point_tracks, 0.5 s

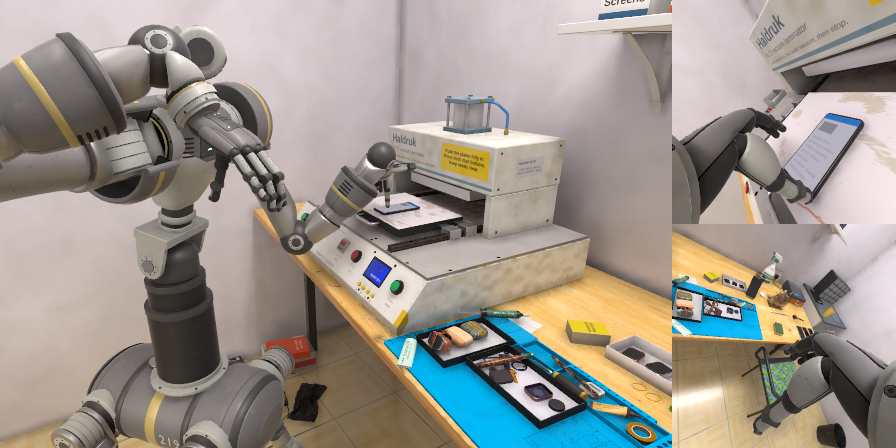R -118 -34 583, 3 94 34, 93 10 -34, 81, tips 13 -10 103, 18 89 104, 3 90 105, -11 90 102, -24 88 86. L 145 -82 1311, 12 83 55, 5 55 -84, 78, tips 13 6 104, 20 -84 105, 5 -84 105, -8 -34 55, -18 -33 50. Camera 1333, -2 -94 -34
0: (236.0, 102.4, 0.543)
1: (213.1, 193.9, 0.601)
2: (279.4, 199.8, 0.566)
3: (0.013, -0.010, 0.103)
4: (0.018, 0.089, 0.104)
5: (0.003, 0.090, 0.105)
6: (-0.011, 0.090, 0.102)
7: (-0.024, 0.088, 0.086)
10: (381.6, 158.4, 1.246)
11: (386.7, 203.7, 1.271)
12: (381.9, 187.3, 1.352)
13: (0.013, 0.006, 0.104)
14: (0.020, -0.084, 0.105)
15: (0.005, -0.084, 0.105)
16: (-0.008, -0.034, 0.055)
17: (-0.018, -0.033, 0.050)

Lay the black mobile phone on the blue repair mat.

0: (235.9, 102.4, 0.543)
1: (213.0, 194.0, 0.600)
2: (279.3, 199.8, 0.566)
10: (394.3, 156.7, 1.280)
11: (401.5, 201.1, 1.284)
12: (386.6, 191.3, 1.369)
17: (-0.018, -0.033, 0.051)
